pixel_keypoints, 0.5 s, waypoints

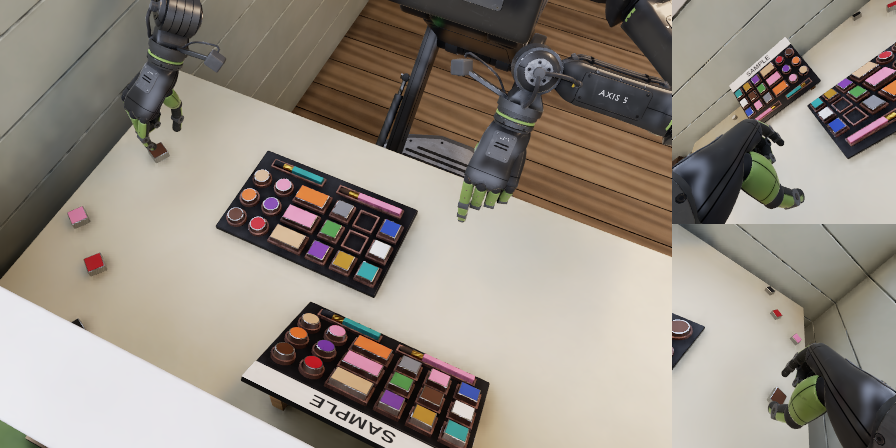R -310 -160 1141, 1 53 85, -65 65 -40, 26, tips 15 18 124, 15 75 125, 6 44 74, -10 40 66, -22 39 59. L 218 -46 1018, -3 51 86, 44 -77 47, 48, tips 15 -4 125, 15 -89 125, 6 -44 74, -10 -40 66, -22 -39 59. Base. Camera 965, 0 -52 -85

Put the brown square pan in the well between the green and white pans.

R302307531331364527307383530t500499500i500500500m500500500r500500500l500500500 L716407470700454472688499473t500500500i500500500m500500499r500500500l500500500 B500500500
